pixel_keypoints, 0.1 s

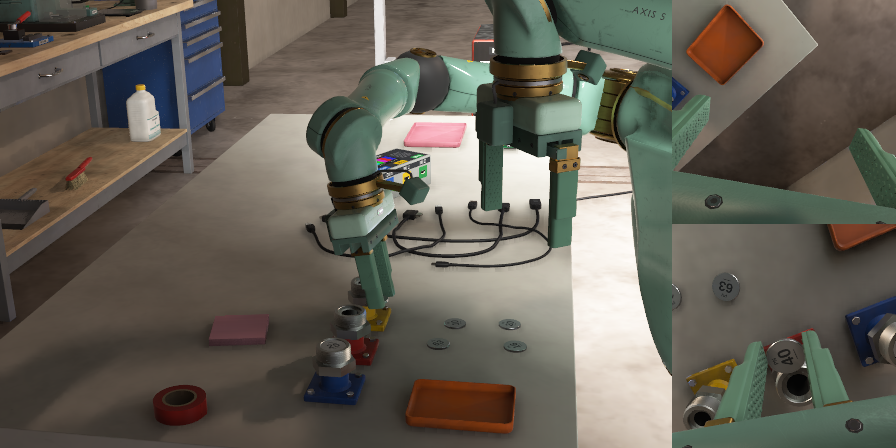R 56 87 1231, 22 94 25, -37 31 -87, 29. L 181 -9 939, 4 94 33, 37 29 -88, 110. Camera 582, -4 -94 -33

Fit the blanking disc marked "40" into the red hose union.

R514470499540596497529614500 L689302500
